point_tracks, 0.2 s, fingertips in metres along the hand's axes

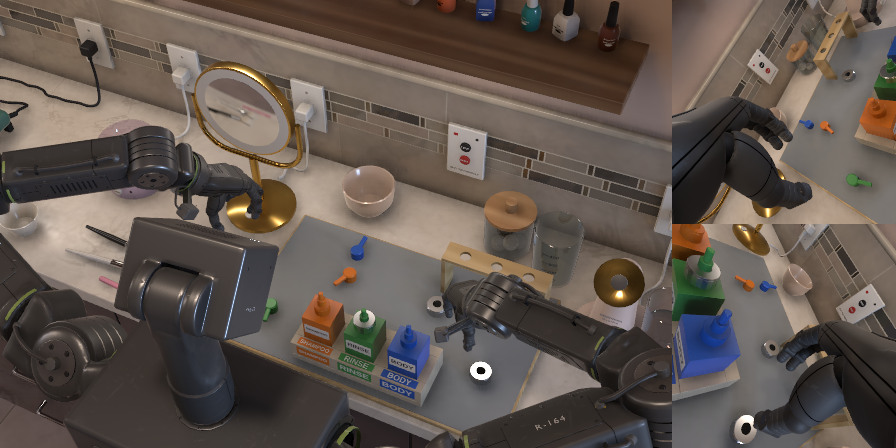R 189 157 1435, 6 66 75, -24 -72 66, 52, tips 13 7 105, 20 71 105, 6 71 106, -9 34 55, -18 33 50. L -152 -9 1441, 6 66 75, -84 44 -32, 44, tips 13 -11 105, 20 -67 106, 5 -67 105, -8 -34 56, -18 -33 49. Base. Camera 2192, -6 -66 -75
0: (463.0, 277.5, 1.345)
1: (467.5, 345.5, 1.411)
2: (451.8, 308.2, 1.458)
3 thumb: (0.013, 0.007, 0.105)
4 index: (0.020, 0.071, 0.105)
5 middle: (0.006, 0.071, 0.106)
6 ring: (-0.009, 0.034, 0.055)
7 little: (-0.018, 0.033, 0.050)
10: (223.6, 161.5, 1.351)
11: (217.0, 226.5, 1.430)
12: (253.7, 208.1, 1.451)
13 thumb: (0.013, -0.011, 0.105)
14 index: (0.020, -0.067, 0.106)
15 middle: (0.005, -0.067, 0.105)
16 ring: (-0.008, -0.034, 0.056)
17 little: (-0.018, -0.033, 0.049)
base: (0.000, 0.000, 0.000)

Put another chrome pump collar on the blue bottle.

0: (482.9, 296.7, 1.369)
1: (490.3, 361.1, 1.436)
2: (466.5, 326.7, 1.481)
3 thumb: (0.013, 0.007, 0.104)
4 index: (0.020, 0.072, 0.105)
6 ring: (-0.009, 0.034, 0.054)
7 little: (-0.017, 0.033, 0.050)
10: (223.8, 161.4, 1.351)
11: (217.0, 226.4, 1.431)
12: (253.8, 208.0, 1.451)
13 thumb: (0.013, -0.010, 0.105)
